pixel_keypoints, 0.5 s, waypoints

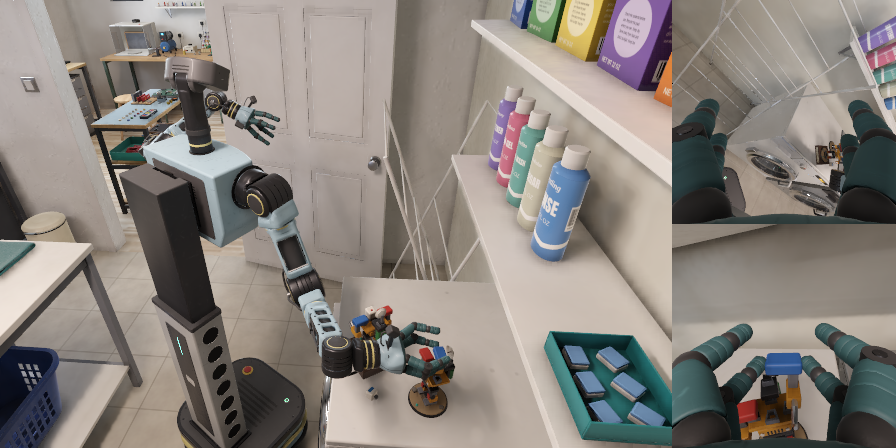R 221 275 915, 99 -2 13, 12 64 -76, 55, tips 19 -36 131, 19 36 131, -19 24 134, -19 -25 134. L -237 -340 1539, 87 46 16, 30 -24 -92, 112, tips 19 66 131, 19 -66 131, -19 -66 131, -19 66 131. Base. Camera 958, -1 -84 -54

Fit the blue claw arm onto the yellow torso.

R550741518594700528610744520t500500500i500500500m500484496r500515497 L405336500438348500432372500t500500500i500500500m500500500r500500500 B500500500
